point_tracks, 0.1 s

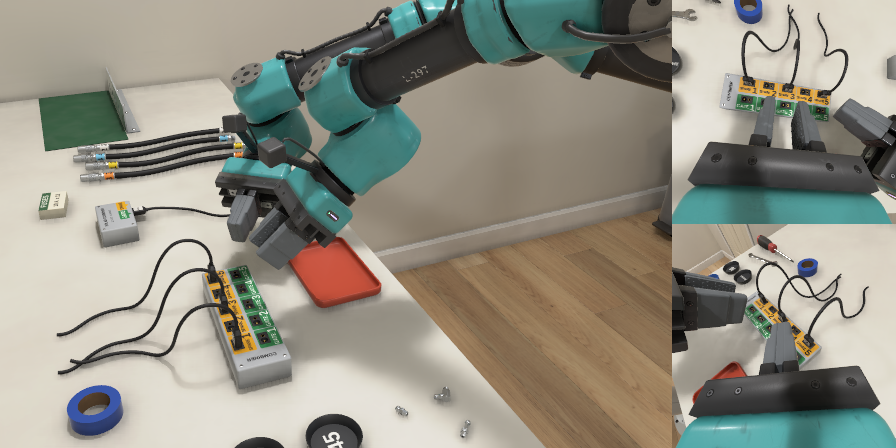R -130 3 882, -24 76 -61, -97 -13 21, 0. L -81 29 810, -70 71 12, -36 -49 80, 24. Camera 551, 1 -87 -50
0: (264.7, 162.7, 0.955)
1: (244.6, 226.6, 0.880)
2: (230.6, 224.6, 0.884)
10: (336.9, 176.2, 0.795)
11: (264.1, 237.3, 0.827)
12: (273.9, 255.6, 0.792)

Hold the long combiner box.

0: (261.1, 164.6, 0.954)
1: (241.5, 228.3, 0.878)
2: (227.1, 226.4, 0.882)
10: (330.6, 176.4, 0.815)
11: (261.4, 238.2, 0.847)
12: (271.2, 255.5, 0.812)
